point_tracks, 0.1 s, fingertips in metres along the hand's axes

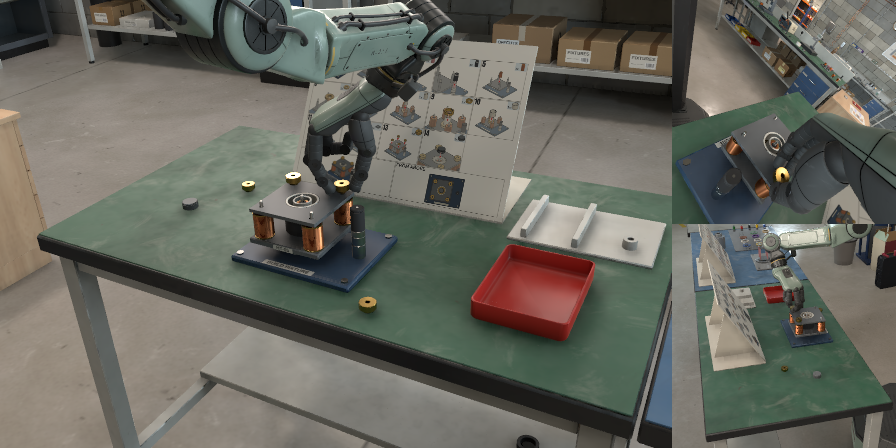R 10 -67 1081, 5 88 47, -98 -4 18, 19, tips 19 36 149, 31 74 150, 8 75 150, -13 48 80. Base. Camera 565, -5 -88 -47
0: (337.4, 107.0, 1.025)
1: (353.5, 180.5, 1.078)
2: (329.0, 179.8, 1.085)
3 thumb: (0.019, 0.036, 0.149)
4 index: (0.031, 0.074, 0.150)
5 middle: (0.008, 0.075, 0.150)
6 ring: (-0.013, 0.048, 0.080)
base: (0.000, 0.000, 0.000)

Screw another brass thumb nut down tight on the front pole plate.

0: (337.2, 107.3, 1.024)
1: (347.6, 181.8, 1.075)
2: (334.5, 179.4, 1.086)
3 thumb: (0.020, 0.045, 0.147)
4 index: (0.031, 0.072, 0.149)
5 middle: (0.008, 0.071, 0.148)
6 ring: (-0.013, 0.048, 0.078)
